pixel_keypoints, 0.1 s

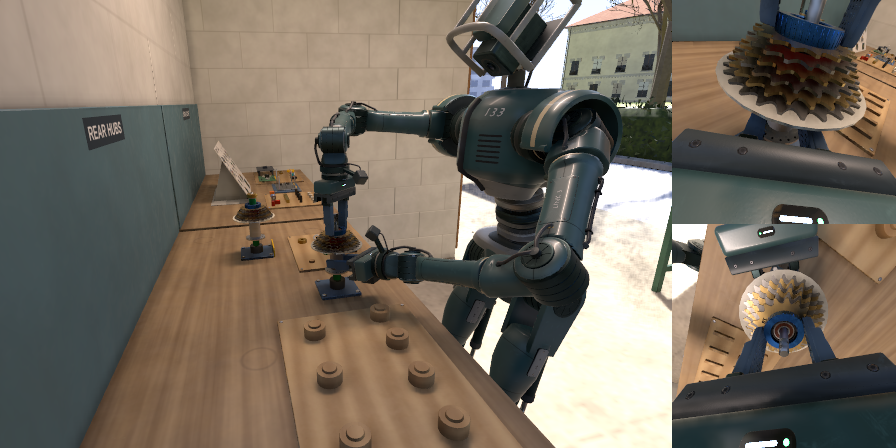R 1 8 955, 3 96 29, -56 25 -79, 46. L 1 93 983, -79 -1 61, 59 -25 76, 33. Base. Camera 453, -2 -95 -30

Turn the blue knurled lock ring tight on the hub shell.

R498431501509500485490506517 L540558500502552488497556513
